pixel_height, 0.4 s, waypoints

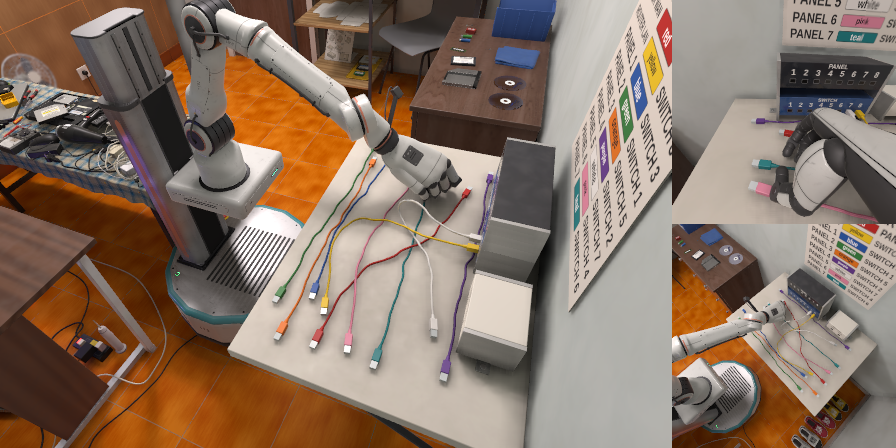R 222 687 787, 34 86 38, 74 0 -67, 8, tips 24 46 155, 25 88 157, 9 62 105, -14 57 94, -31 56 84. Base. Camera 698, -4 73 68, 100 5 0

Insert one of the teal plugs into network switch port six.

R438175005500500500499t500499500i500500500m500500500r500500500l500500499 B500501500
